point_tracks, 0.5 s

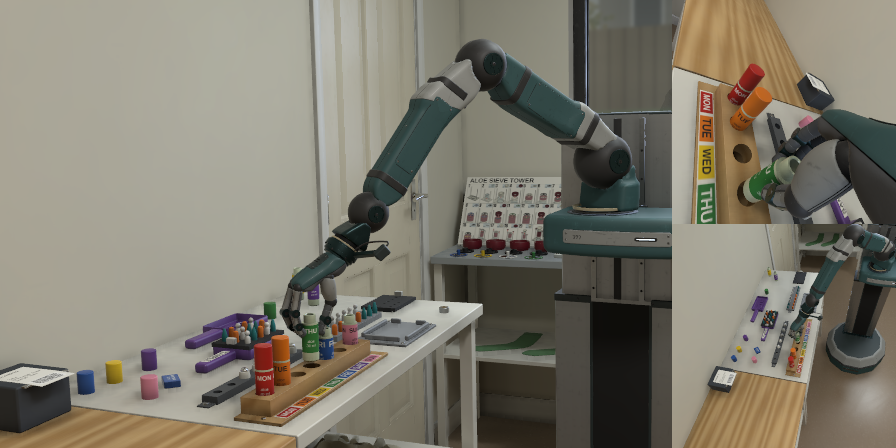R -46 188 1628, -2 99 10, -93 1 -37, 22, tips 15 28 124, 22 65 125, 5 65 125. Base. Camera 487, -4 -99 -12
0: (311.1, 261.4, 1.616)
1: (320.5, 326.9, 1.636)
2: (298.6, 328.2, 1.620)
3: (0.015, 0.028, 0.124)
4: (0.022, 0.065, 0.125)
5: (0.005, 0.065, 0.125)
base: (0.000, 0.000, 0.000)

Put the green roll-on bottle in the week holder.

0: (312.3, 276.5, 1.619)
1: (317.8, 342.0, 1.636)
2: (303.6, 342.9, 1.626)
3: (0.019, 0.055, 0.115)
4: (0.021, 0.047, 0.118)
5: (0.005, 0.058, 0.122)
